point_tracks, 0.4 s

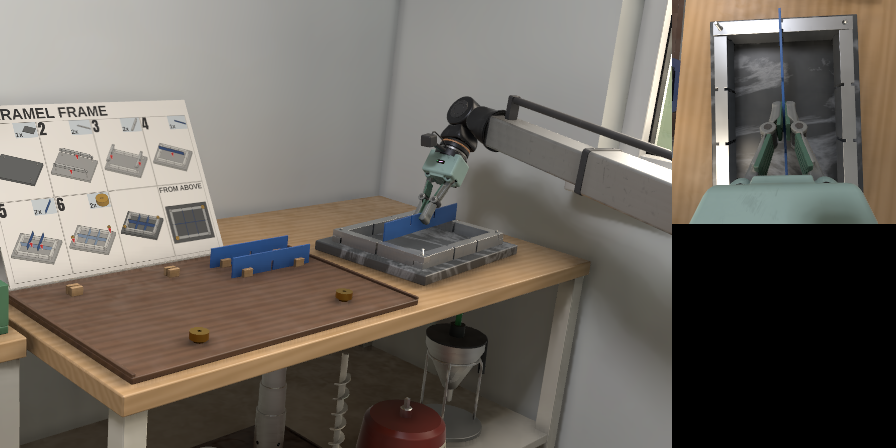R 172 -17 1823, -44 87 -24, -77 -23 59, 2. Base. Camera 521, 9 -96 -26
0: (446.7, 162.7, 1.852)
1: (426.5, 215.4, 1.817)
2: (417.3, 212.9, 1.830)
base: (0.000, 0.000, 0.000)

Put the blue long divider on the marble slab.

0: (445.2, 163.3, 1.853)
1: (424.7, 216.1, 1.820)
2: (416.4, 213.9, 1.831)
